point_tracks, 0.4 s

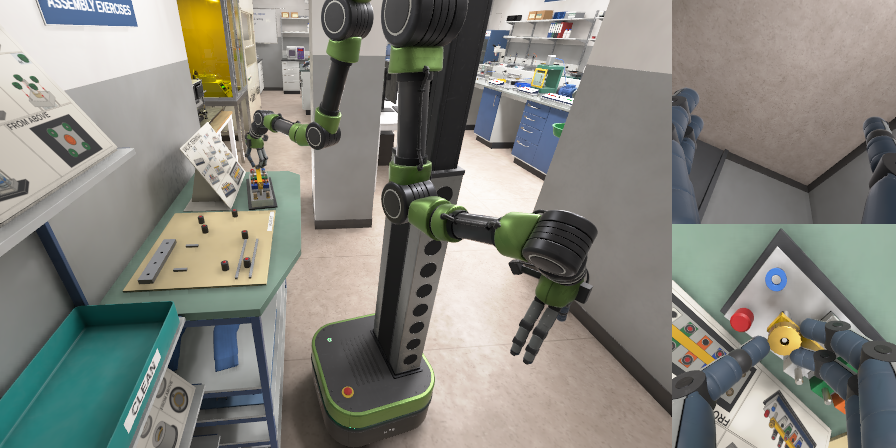R -375 -277 1550, -3 86 51, 88 26 -39, 19, tips 0 -20 144, 12 21 146, -12 11 144. L 390 204 616, 4 88 47, 81 -30 50, 126, tips 0 75 145, 12 -74 147, -12 -74 147. Base. Camera 649, 2 -86 -51
0: (253.3, 139.2, 1.489)
1: (252.5, 163.5, 1.557)
2: (259.1, 165.1, 1.542)
3: (0.000, -0.020, 0.144)
4: (0.012, 0.021, 0.146)
5: (-0.012, 0.011, 0.144)
10: (560.2, 280.1, 0.560)
11: (560.5, 314.2, 0.652)
12: (522.0, 350.7, 0.579)
13: (0.000, 0.075, 0.145)
14: (0.012, -0.074, 0.147)
15: (-0.012, -0.074, 0.147)
base: (0.000, 0.000, 0.000)

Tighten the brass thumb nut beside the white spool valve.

0: (253.6, 139.1, 1.490)
1: (252.0, 164.5, 1.546)
2: (260.5, 164.0, 1.555)
3: (0.000, -0.020, 0.143)
4: (0.012, 0.022, 0.146)
5: (-0.012, 0.012, 0.145)
10: (560.4, 279.9, 0.560)
11: (560.6, 314.1, 0.653)
12: (522.1, 350.5, 0.579)
